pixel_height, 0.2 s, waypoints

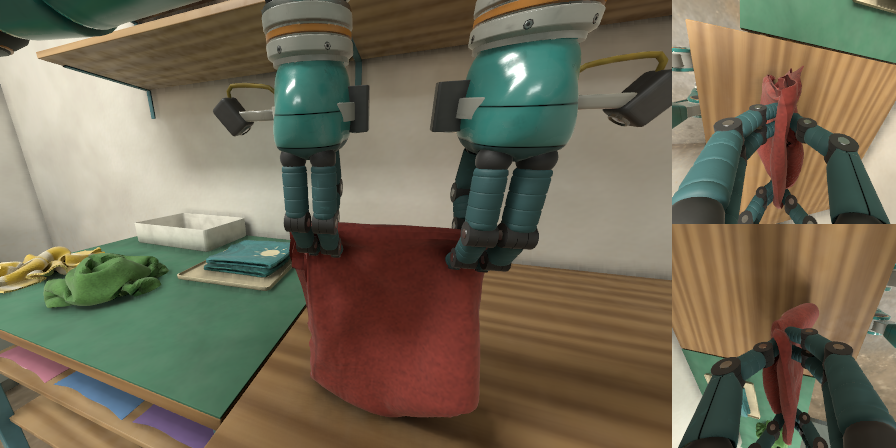R 121 72 193, 5 97 25, -21 25 -95, 0, tips 0 -8 144, 12 8 147, -12 9 147. L -10 70 223, 5 97 25, 20 -25 95, 3, tips 0 11 145, 12 -9 147, -12 -9 147. Base. Head 17 14. Camera 285, 0 25 97, 100 0 0

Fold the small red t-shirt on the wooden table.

R466248212499500500500t500524486i500477488m500480489 L324237214500500500497t500474485i500523488m500523488 B479526500
